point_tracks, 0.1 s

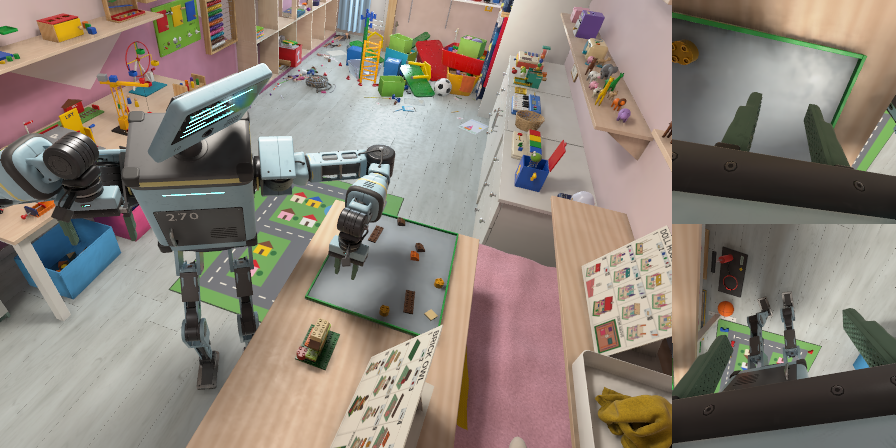R -516 28 914, -7 76 65, -98 7 -19, 110. L 30 152 1286, -8 75 66, -93 -30 23, 43. Base. Camera 1081, 8 -76 -65
0: (85.8, 192.1, 0.836)
1: (134.4, 233.4, 0.926)
2: (70.8, 237.7, 0.901)
10: (348.4, 244.0, 1.207)
11: (335.2, 268.1, 1.293)
12: (354.1, 274.7, 1.279)
base: (0.000, 0.000, 0.000)

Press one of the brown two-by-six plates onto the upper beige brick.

0: (85.8, 192.3, 0.836)
1: (134.3, 233.6, 0.926)
2: (70.8, 237.9, 0.901)
10: (354.9, 234.2, 1.252)
11: (341.8, 258.1, 1.338)
12: (360.0, 264.5, 1.324)
